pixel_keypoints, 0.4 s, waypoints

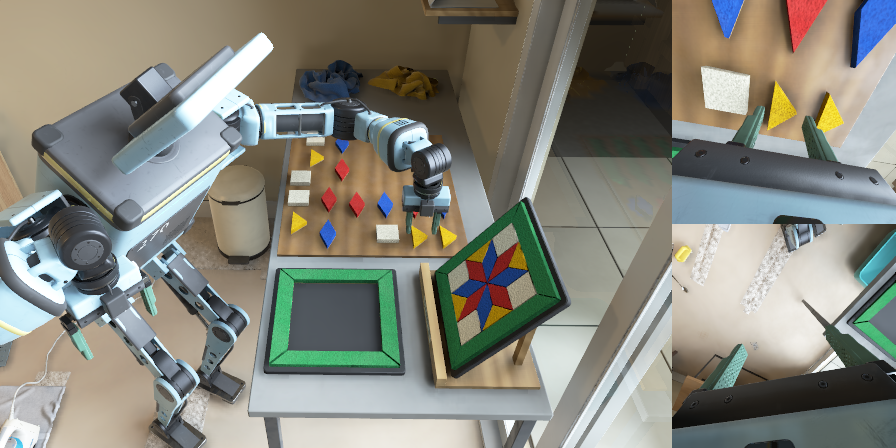R -360 174 909, 0 74 67, 67 -50 55, 110. L 218 11 1396, 0 75 67, 100 3 -2, 54. Base. Camera 988, 0 -74 -67

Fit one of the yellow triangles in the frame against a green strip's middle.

R263582500 L588458510597512509568511509 B500500500
